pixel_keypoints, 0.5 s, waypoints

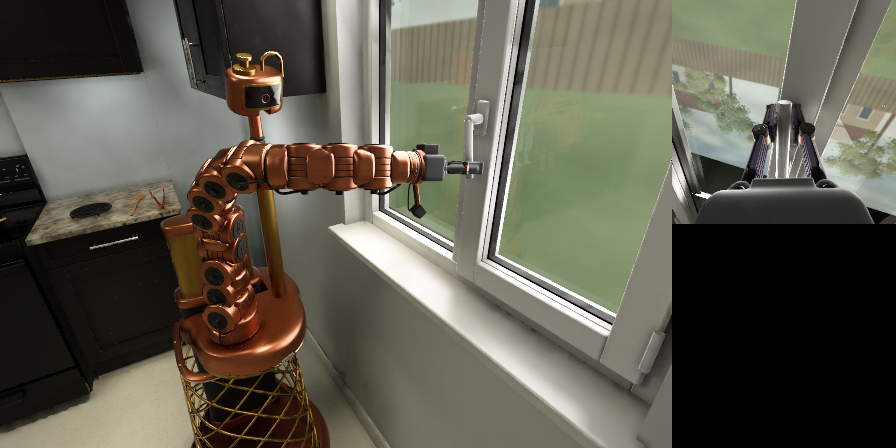R 290 -121 768, 96 -4 27, -27 -20 94, 17. Camera 1553, -5 -90 -43

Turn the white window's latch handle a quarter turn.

R597418455654407452648412433
